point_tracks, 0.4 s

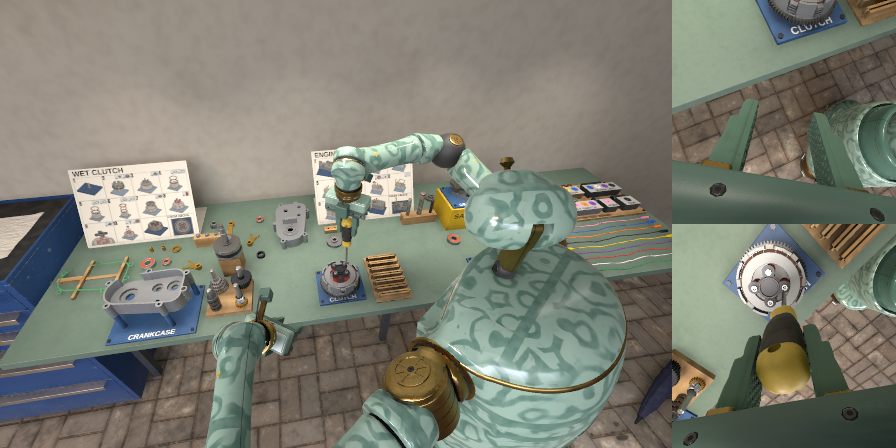R 31 15 859, 0 74 68, 91 28 -31, 32. L -116 251 758, 30 15 94, 90 28 -33, 42. Base. Camera 865, -1 -75 -67
0: (347.1, 194.2, 0.778)
1: (337.7, 225.8, 0.867)
2: (354.8, 231.1, 0.851)
10: (262.7, 333.7, 0.645)
11: (298.9, 329.4, 0.748)
12: (277.5, 319.6, 0.768)
base: (0.000, 0.000, 0.000)

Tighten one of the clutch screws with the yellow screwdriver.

0: (348.1, 193.6, 0.776)
1: (339.4, 229.2, 0.853)
2: (354.0, 226.8, 0.861)
10: (262.7, 333.6, 0.645)
11: (298.9, 329.3, 0.748)
12: (277.5, 319.5, 0.768)
